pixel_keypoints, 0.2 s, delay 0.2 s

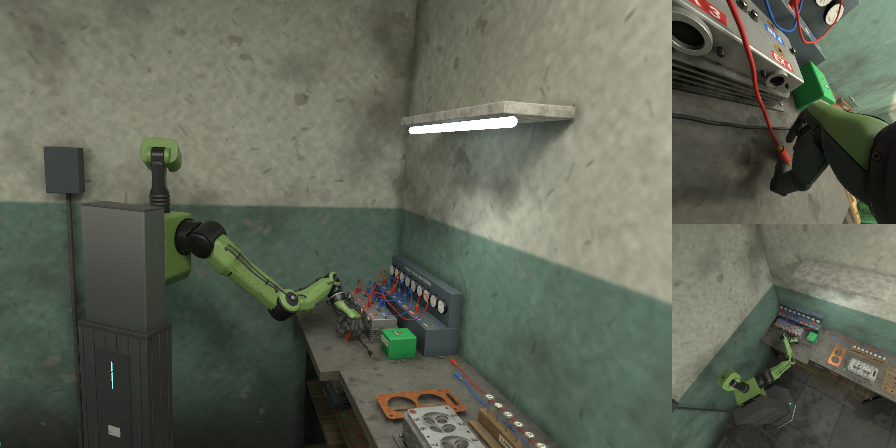R 47 436 1682, -15 98 -10, 88 9 -46, 19, tips 17 22 107, 17 70 107, 6 44 75, -10 40 66. Base. Camera 1513, 5 -99 -16

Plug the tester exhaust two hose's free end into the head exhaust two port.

R516624500507669499514671502t500503499i500494499m500500500r500500499
